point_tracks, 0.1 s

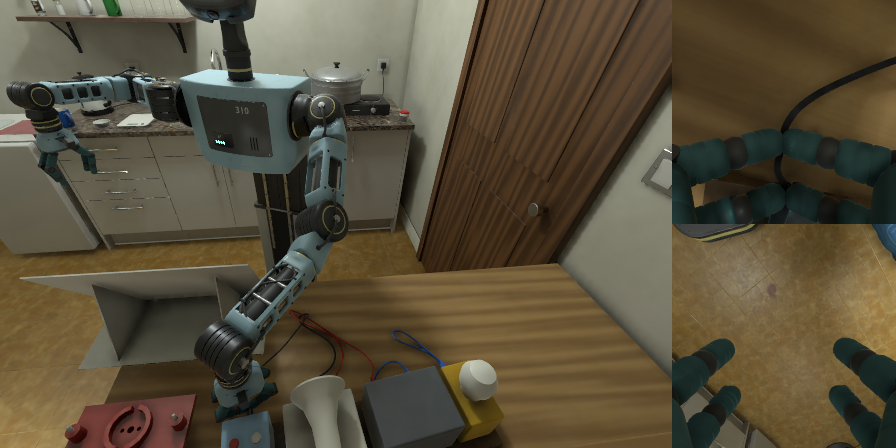R -777 -150 894, -2 79 61, -49 52 -70, 64, tips 19 -40 131, 19 40 131, -19 40 131, -19 -39 131. L -181 362 616, -3 75 66, 89 -28 36, 0, tips 19 5 110, 19 -8 110, -19 -6 108, -19 8 108. Base. Camera 697, 2 -79 -61
0: (52.2, 133.3, 0.821)
1: (89.3, 167.1, 0.923)
2: (58.5, 178.4, 0.865)
3: (0.019, -0.040, 0.131)
4: (0.019, 0.040, 0.131)
5: (-0.019, 0.040, 0.131)
6: (-0.019, -0.039, 0.131)
10: (235.8, 374.8, 0.537)
11: (251.6, 396.9, 0.620)
12: (241.9, 401.7, 0.613)
13: (0.019, 0.005, 0.110)
14: (0.019, -0.008, 0.110)
15: (-0.019, -0.006, 0.108)
16: (-0.019, 0.008, 0.108)
base: (0.000, 0.000, 0.000)

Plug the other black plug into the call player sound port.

0: (51.9, 133.5, 0.819)
1: (89.1, 167.3, 0.922)
2: (58.2, 178.7, 0.863)
4: (0.019, 0.040, 0.132)
5: (-0.019, 0.041, 0.131)
6: (-0.019, -0.040, 0.131)
10: (237.0, 379.3, 0.531)
11: (252.9, 401.0, 0.614)
12: (242.9, 406.0, 0.607)
13: (0.019, -0.001, 0.106)
14: (0.019, 0.001, 0.104)
15: (-0.019, 0.000, 0.104)
16: (-0.019, 0.002, 0.104)
